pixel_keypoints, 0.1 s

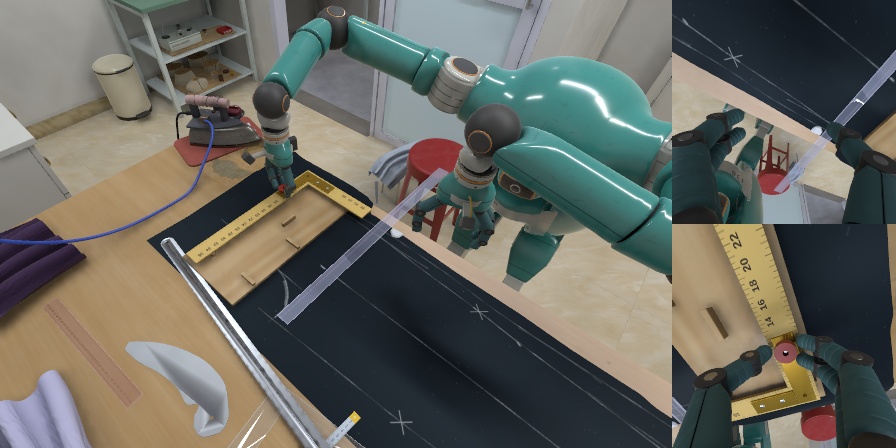R -131 -92 918, 0 67 74, -52 -63 57, 26, tips 0 -22 145, 12 22 146, -12 21 146. L 211 15 691, -2 61 79, -97 -21 14, 91, tips 0 57 146, 12 -52 147, -12 -52 147. Base. Camera 672, 0 -66 -75

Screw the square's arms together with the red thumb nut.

R441384501456449505438438496t500498500i500501500m500502500 L603429556561490537611492566t500493500i500504500m500504500
